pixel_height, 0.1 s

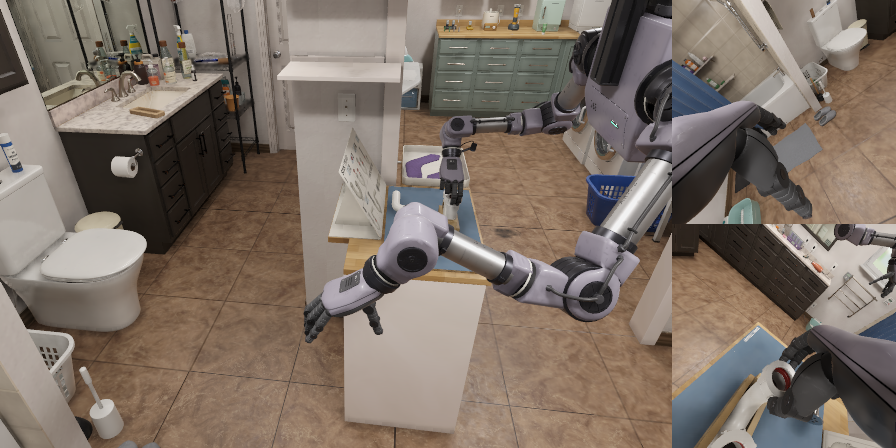R 395 758 1344, 0 100 0, -6 0 -100, 46, tips 14 17 124, 23 78 125, 5 77 125, -11 40 62, -27 38 56. L 8 587 575, 0 100 0, 99 0 -14, 96, tips 15 12 123, 26 -105 124, 5 -106 125, -16 -106 122, -40 -102 103. Base. Camera 919, -1 54 84, 100 2 0

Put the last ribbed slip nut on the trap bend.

R453196161500547500485t502519497i499488498m500492498r500500497l500500498 L345325331500500500500t500500500i500500500m500500500 B500500500
